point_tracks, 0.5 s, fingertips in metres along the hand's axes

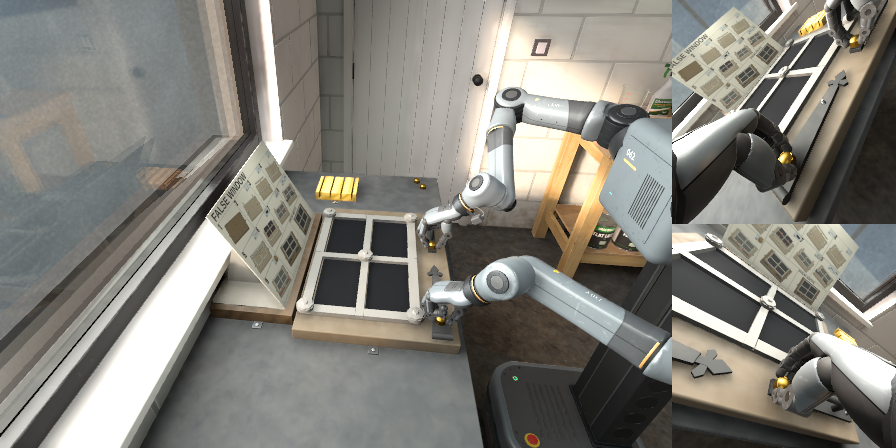R 283 57 1126, 0 83 56, -93 -20 30, 15, tips 17 31 123, 25 62 124, 6 63 124, -13 41 60. L 247 216 897, 0 82 57, 80 34 -49, 16, tips 17 -31 123, 25 -64 124, 6 -63 124, -13 -42 58. Base. Camera 718, -1 -82 -57
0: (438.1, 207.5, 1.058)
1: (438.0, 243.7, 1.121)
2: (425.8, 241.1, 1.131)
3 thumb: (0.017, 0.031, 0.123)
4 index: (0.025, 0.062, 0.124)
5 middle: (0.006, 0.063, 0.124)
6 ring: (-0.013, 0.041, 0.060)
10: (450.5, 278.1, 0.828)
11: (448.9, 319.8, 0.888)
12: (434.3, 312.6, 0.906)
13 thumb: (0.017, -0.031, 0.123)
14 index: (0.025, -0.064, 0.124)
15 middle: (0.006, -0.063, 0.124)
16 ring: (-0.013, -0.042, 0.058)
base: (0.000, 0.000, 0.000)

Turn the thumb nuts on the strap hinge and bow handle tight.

0: (437.9, 207.1, 1.058)
1: (434.8, 243.4, 1.121)
2: (429.3, 240.0, 1.134)
3 thumb: (0.019, 0.052, 0.115)
4 index: (0.024, 0.053, 0.121)
5 middle: (0.006, 0.049, 0.118)
6 ring: (-0.013, 0.043, 0.056)
10: (450.1, 277.9, 0.827)
11: (444.0, 319.1, 0.889)
12: (438.4, 312.4, 0.905)
13 thumb: (0.018, -0.051, 0.116)
14 index: (0.024, -0.055, 0.121)
15 middle: (0.006, -0.054, 0.120)
16 ring: (-0.013, -0.042, 0.056)
base: (0.000, 0.000, -0.001)
